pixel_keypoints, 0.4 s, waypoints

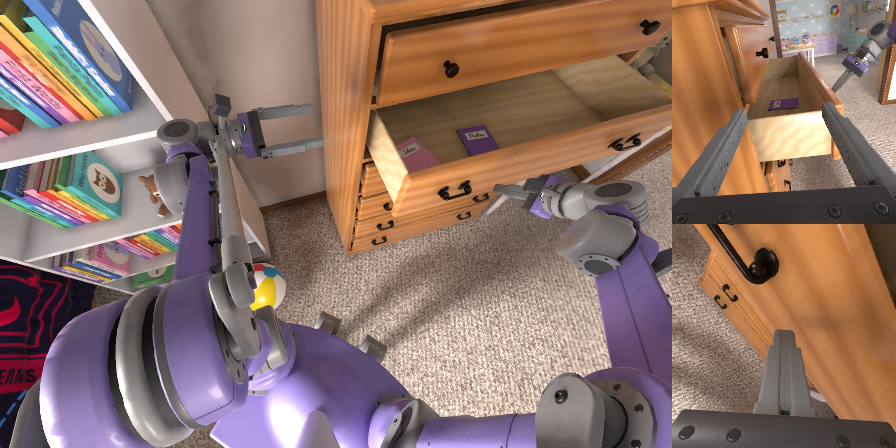R 412 -88 652, -21 -26 94, 43 -89 -15, 0. L -48 -198 520, 96 -23 19, 28 88 -38, 80. Camera 832, 0 -44 -90

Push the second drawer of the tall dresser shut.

R707458504659452503664441503 L415366500
